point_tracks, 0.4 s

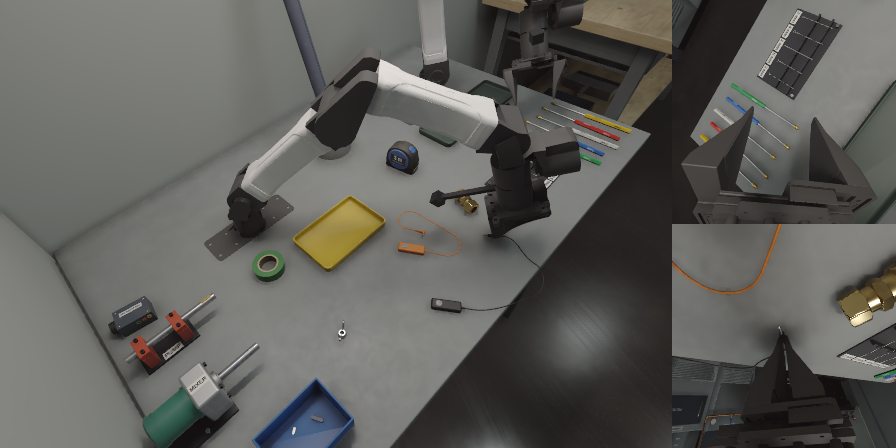R 316 18 756, 42 60 69, 10 -78 62, 5. L 453 -290 874, 15 97 20, -83 1 56, 75. Camera 626, -7 -64 -77
0: (485.6, 192.5, 0.673)
1: (495.3, 236.9, 0.748)
2: (493.3, 227.0, 0.763)
10: (530.8, 40.4, 0.849)
11: (510.4, 100.1, 0.900)
12: (556.9, 92.1, 0.847)

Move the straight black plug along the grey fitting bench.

0: (485.3, 189.7, 0.677)
1: (495.8, 237.8, 0.747)
2: (492.1, 219.8, 0.774)
